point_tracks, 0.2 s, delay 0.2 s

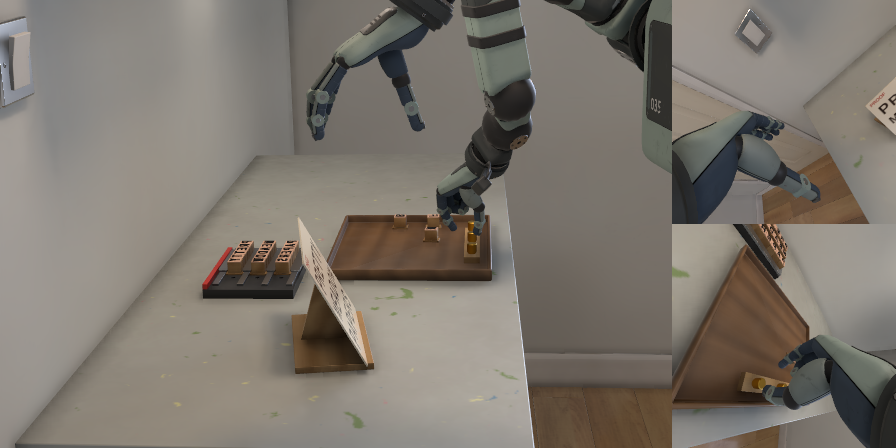R 196 4 1711, 22 86 47, -78 -14 62, 18, tips 12 18 104, 12 61 105, 5 36 62, -8 34 56. L 31 -99 1111, 4 96 28, 100 -6 8, 81, tips 13 10 103, 18 -89 104, 3 -89 105, -11 -90 102. Base. Camera 540, -4 -96 -28
0: (450.3, 156.2, 1.655)
1: (474.1, 227.5, 1.699)
2: (452.9, 224.0, 1.723)
3: (0.012, 0.018, 0.104)
4: (0.012, 0.061, 0.105)
5: (0.005, 0.036, 0.062)
6: (-0.008, 0.034, 0.056)
10: (362.8, 0.5, 1.078)
11: (416.8, 120.4, 1.115)
12: (316.2, 126.0, 1.108)
13: (0.013, 0.010, 0.103)
14: (0.018, -0.089, 0.104)
15: (0.003, -0.089, 0.105)
16: (-0.011, -0.090, 0.102)
base: (0.000, 0.000, 0.000)

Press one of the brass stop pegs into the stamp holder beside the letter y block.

0: (452.5, 156.8, 1.657)
1: (476.4, 228.0, 1.701)
2: (455.3, 224.4, 1.725)
3: (0.012, 0.017, 0.104)
6: (-0.008, 0.034, 0.055)
10: (362.2, 0.2, 1.080)
11: (416.2, 120.0, 1.116)
12: (315.7, 125.7, 1.109)
